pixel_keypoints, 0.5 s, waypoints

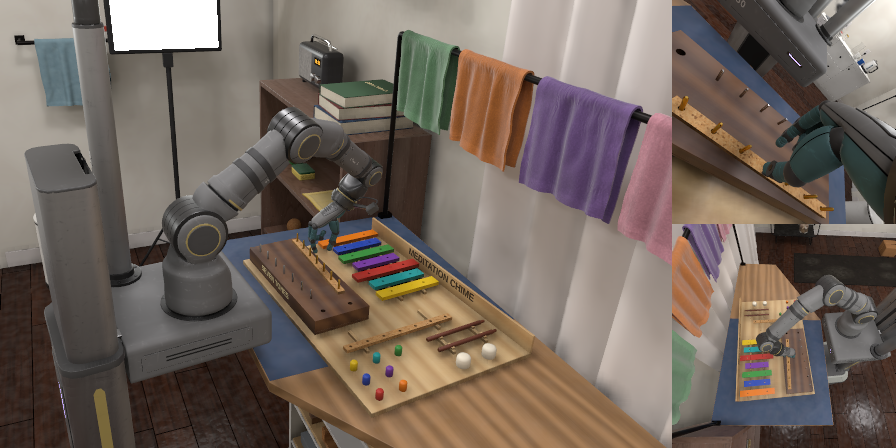R -33 58 1526, -5 89 45, -94 11 -32, 13, tips 12 21 104, 13 57 107, 5 37 62. Base. Camera 838, 4 -90 -44

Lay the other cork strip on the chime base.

R526502439530575434513569448t500499500i500503499m500500501 B500500500
